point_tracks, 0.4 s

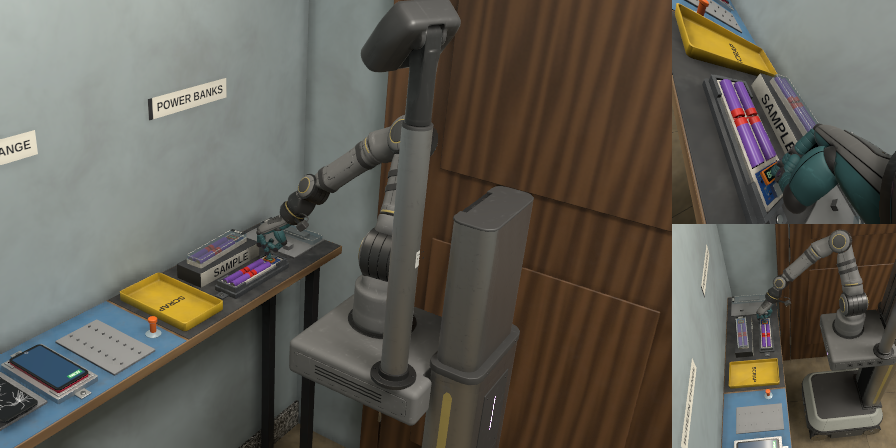R -169 78 1953, -5 90 43, -98 -12 13, 0, tips 18 37 68, 15 38 104, 5 36 62. Base. Camera 953, 5 -90 -43
0: (268.8, 210.8, 1.901)
1: (271.9, 254.5, 1.951)
2: (264.2, 253.5, 1.954)
3: (0.018, 0.037, 0.068)
4: (0.015, 0.038, 0.104)
5: (0.005, 0.036, 0.062)
base: (0.000, 0.000, 0.000)

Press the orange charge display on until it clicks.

0: (269.4, 214.8, 1.906)
1: (272.7, 258.3, 1.956)
2: (265.0, 257.3, 1.959)
3: (0.018, 0.038, 0.067)
4: (0.014, 0.040, 0.105)
